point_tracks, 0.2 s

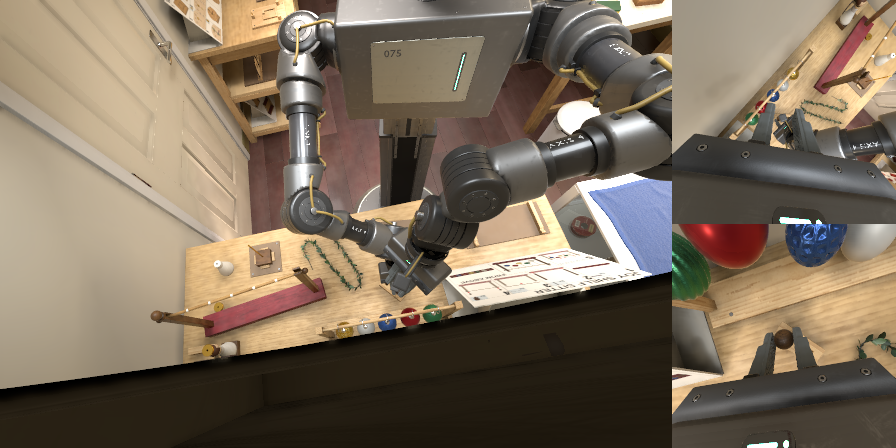R 200 209 1006, 17 72 67, -99 14 10, 25. L 125 122 640, -20 60 78, -63 -68 37, 26. Base. Camera 1104, -14 -37 -92
0: (396.7, 264.7, 0.925)
1: (405.3, 288.0, 1.004)
2: (391.0, 289.7, 1.008)
10: (420.9, 252.0, 0.547)
11: (388.9, 275.1, 0.649)
12: (404.8, 292.1, 0.632)
base: (0.000, 0.000, 0.000)

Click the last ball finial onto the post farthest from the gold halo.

0: (389.5, 259.7, 0.886)
1: (395.7, 285.1, 0.964)
2: (389.1, 286.1, 0.966)
10: (420.9, 251.8, 0.547)
11: (388.9, 274.9, 0.649)
12: (404.8, 291.9, 0.632)
